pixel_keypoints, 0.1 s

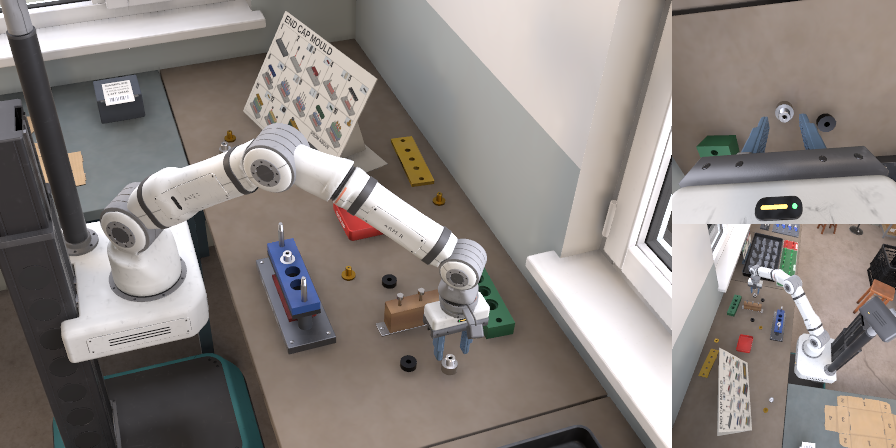R 220 239 1597, 0 76 65, -95 20 -23, 43. Base. Camera 2015, 0 -76 -65

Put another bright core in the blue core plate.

R619632508628690508597702508
